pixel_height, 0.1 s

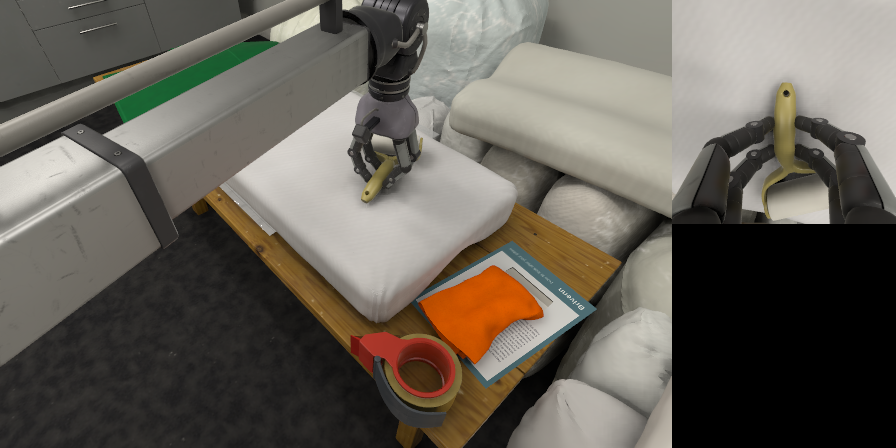R 66 438 549, 0 100 1, -86 -1 52, 19, tips 18 -16 146, 18 19 146, -18 17 146, -18 -16 146. Camera 564, -2 72 70, 100 3 0

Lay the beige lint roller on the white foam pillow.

R382172127500500500503t500499500i500501500m500502500r500499500
